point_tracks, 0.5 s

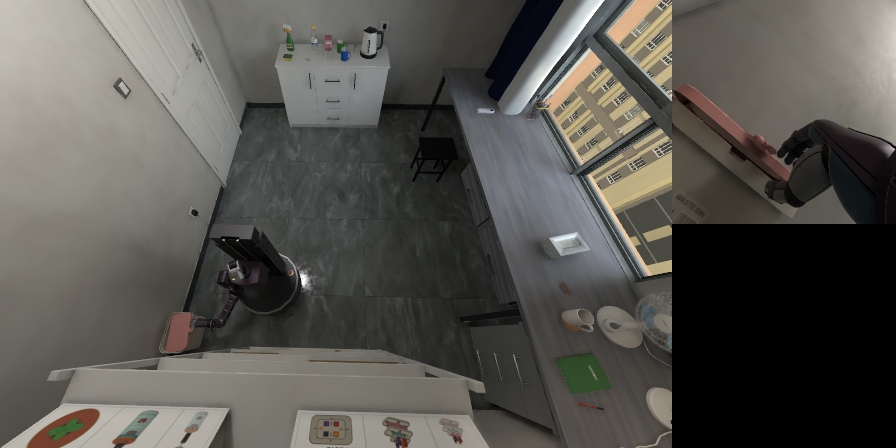R -1081 771 1708, -86 22 47, -52 -38 -77, 30, tips 13 18 104, 18 61 105, 3 60 105, -10 61 102, -23 63 92. Base. Camera 2148, 0 -45 -90
0: (202.4, 323.9, 1.652)
1: (196.5, 324.2, 1.727)
2: (189.9, 324.0, 1.689)
3: (0.013, 0.018, 0.104)
4: (0.018, 0.061, 0.105)
5: (0.003, 0.060, 0.105)
6: (-0.010, 0.061, 0.102)
7: (-0.023, 0.063, 0.092)
base: (0.000, 0.000, 0.000)

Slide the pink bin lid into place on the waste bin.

0: (201.6, 325.5, 1.612)
1: (199.6, 325.9, 1.703)
2: (192.4, 325.7, 1.671)
4: (0.018, 0.060, 0.105)
5: (0.003, 0.061, 0.105)
7: (-0.023, 0.063, 0.091)
